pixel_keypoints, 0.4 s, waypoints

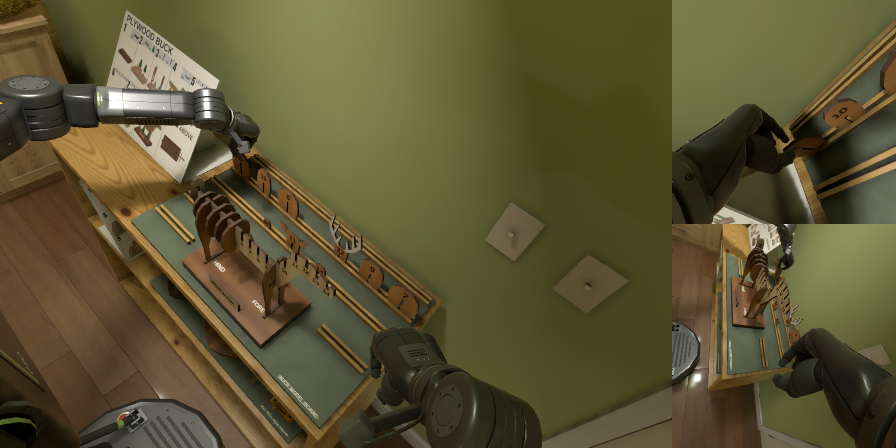R 59 213 553, -14 63 76, -20 -77 60, 5, tips 15 33 124, 16 61 126, 6 44 74, -10 40 66, -21 39 60. L -250 -192 1080, -33 46 83, -68 50 -54, 5, tips 15 -33 124, 15 -61 125, 7 -43 74, -10 -40 66, -21 -39 60. Base. Camera 1703, 14 -63 -76

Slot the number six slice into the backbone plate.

R566680500545745503541723498t500500500i499500500m500500500r500501499l501500499 L411348505402395507408391503t500498500i500503500m500500500r500500500l500500500 B500500500
